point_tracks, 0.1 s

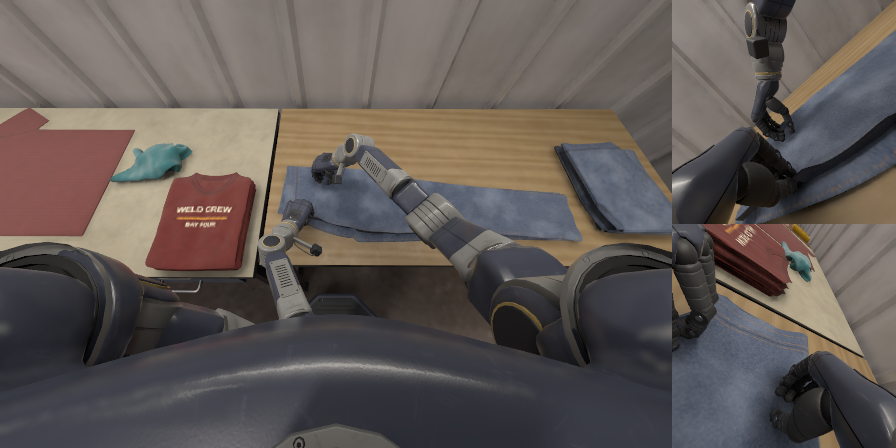R -45 -161 836, 0 40 92, -93 -34 15, 16, tips 15 31 124, 21 62 125, 4 62 125, -13 62 122, -28 65 109. L -90 -33 765, 12 2 99, -27 96 1, 0, tips 15 -38 126, 22 -51 126, 3 -52 126, -12 -48 122, -27 -49 110. Base. Head 0 66. Camera 1537, 0 -41 -91
0: (321.1, 158.6, 0.726)
1: (327.4, 181.4, 0.834)
2: (318.6, 178.4, 0.839)
3: (0.015, 0.031, 0.124)
4: (0.021, 0.062, 0.125)
5: (0.004, 0.062, 0.125)
6: (-0.013, 0.062, 0.122)
7: (-0.028, 0.065, 0.109)
10: (298.8, 210.8, 0.646)
11: (307.8, 216.3, 0.766)
12: (309.4, 210.7, 0.765)
13: (0.015, -0.038, 0.126)
14: (0.022, -0.051, 0.126)
15: (0.003, -0.052, 0.126)
16: (-0.012, -0.048, 0.122)
17: (-0.027, -0.049, 0.110)
base: (0.000, 0.000, 0.000)
head: (0.001, 1.150)

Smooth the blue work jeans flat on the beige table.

0: (321.5, 159.8, 0.730)
1: (328.0, 182.5, 0.837)
2: (318.8, 179.5, 0.843)
3: (0.015, 0.031, 0.125)
4: (0.021, 0.064, 0.125)
5: (0.003, 0.063, 0.125)
6: (-0.013, 0.063, 0.121)
10: (297.9, 212.4, 0.645)
11: (307.3, 217.4, 0.764)
12: (308.9, 211.7, 0.764)
13: (0.017, -0.061, 0.117)
14: (0.020, -0.039, 0.121)
15: (0.004, -0.046, 0.123)
16: (-0.012, -0.047, 0.122)
